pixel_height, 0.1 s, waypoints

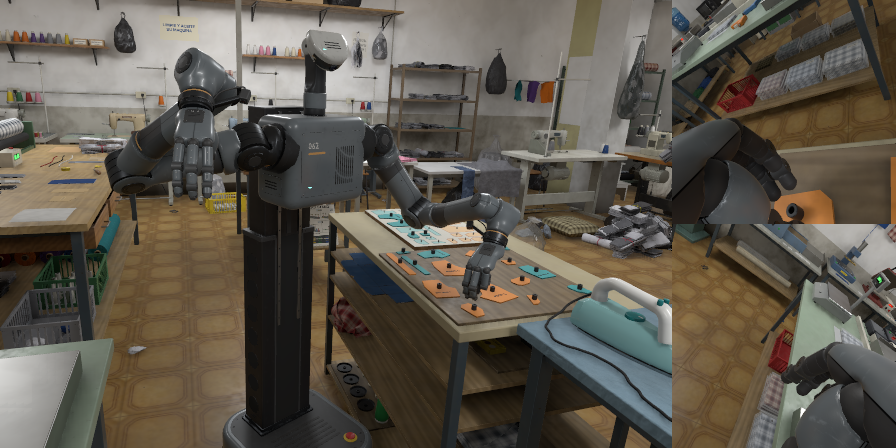R -231 185 870, 0 100 0, 13 0 -99, 96, tips 17 -13 122, 29 106 123, 6 107 125, -18 107 121. L 390 523 1209, -1 100 0, 59 1 81, 27, tips 17 -25 124, 25 -68 125, 6 -69 124, -13 -40 67. Base. Camera 583, 1 28 96, 100 -4 0

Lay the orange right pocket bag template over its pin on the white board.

R204182399500500500500 L474296048499501500501t500501500i500500500m500500500r500500500 B500500500
